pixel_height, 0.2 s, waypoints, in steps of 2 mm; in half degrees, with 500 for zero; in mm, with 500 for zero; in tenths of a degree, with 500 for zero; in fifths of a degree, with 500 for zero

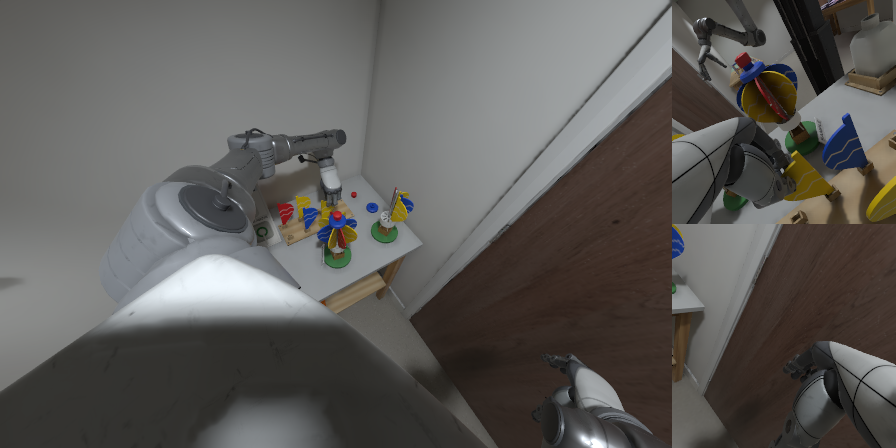R 437 583 2, 0 100 0, 69 0 73, 104, tips 9 -10 133, 25 112 135, 7 113 135, -11 113 131. L -30 698 622, -2 100 -3, -41 2 91, 0, tips 18 -44 134, 25 -61 135, 6 -59 133, -11 -43 71. Base. Head 43 54. Camera 1603, 0 81 59, 100 0 0

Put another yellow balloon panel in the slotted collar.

R543385510500500500500 L328198462500499500500t503486495i499505499m500506497r500500499 B500500500 E499500
